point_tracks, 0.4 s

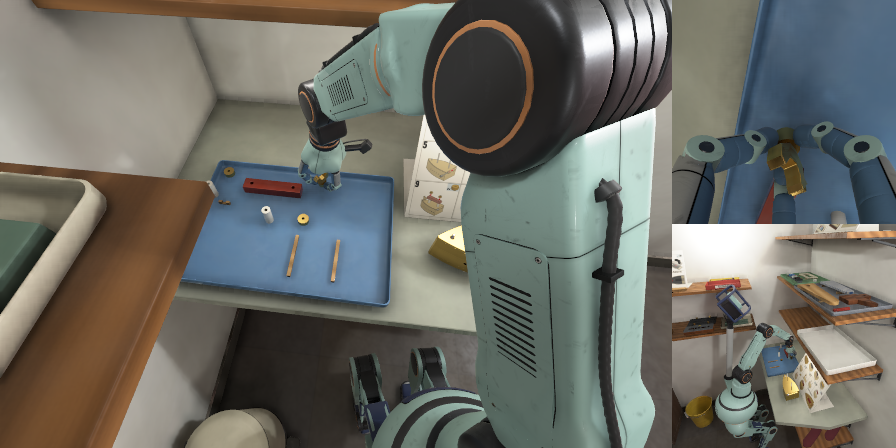R -33 -108 708, -7 38 92, -35 86 -38, 16, tips 0 -14 145, 15 9 146, -15 9 146. Base. Head -7 59. Camera 597, 0 -52 -86
0: (323.1, 148.1, 0.597)
1: (324.1, 172.5, 0.715)
2: (318.7, 184.4, 0.701)
3: (0.000, -0.014, 0.145)
4: (0.015, 0.009, 0.146)
5: (-0.015, 0.009, 0.146)
base: (0.000, 0.000, 0.000)
head: (-0.114, 1.028)

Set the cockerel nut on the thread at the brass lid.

0: (340.5, 151.3, 0.549)
1: (336.5, 172.7, 0.668)
2: (330.7, 179.4, 0.662)
3: (0.000, -0.005, 0.141)
4: (-0.002, 0.002, 0.137)
5: (0.003, 0.005, 0.137)
